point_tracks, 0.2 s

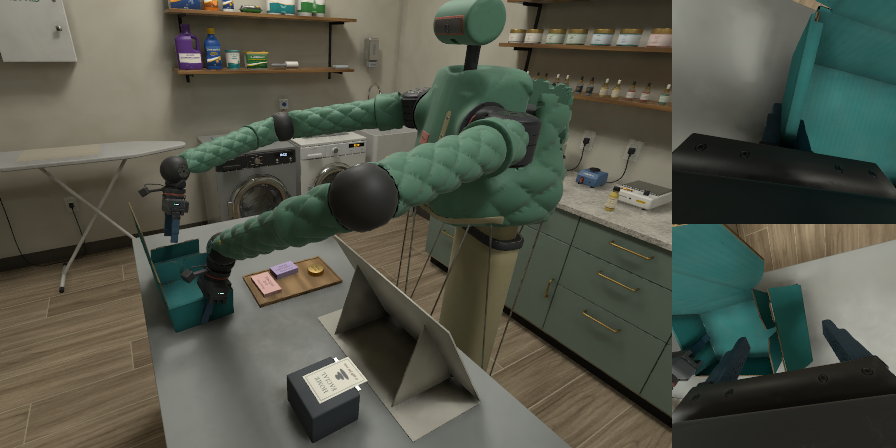R -527 37 1212, -12 99 12, -55 -16 82, 100. L -363 255 1042, -34 92 21, -55 -38 74, 9. Base. Camera 715, 3 -90 -44
0: (172.4, 197.2, 1.198)
1: (173.7, 238.2, 1.163)
2: (166.4, 231.2, 1.261)
10: (214.3, 277.1, 1.016)
11: (201.0, 312.9, 1.053)
12: (204.1, 318.9, 1.031)
base: (0.000, 0.000, 0.000)

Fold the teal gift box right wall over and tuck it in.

0: (175.5, 208.0, 1.231)
1: (174.0, 246.7, 1.178)
2: (168.3, 243.1, 1.280)
10: (214.2, 278.6, 1.019)
11: (199.1, 314.3, 1.052)
12: (201.9, 320.0, 1.032)
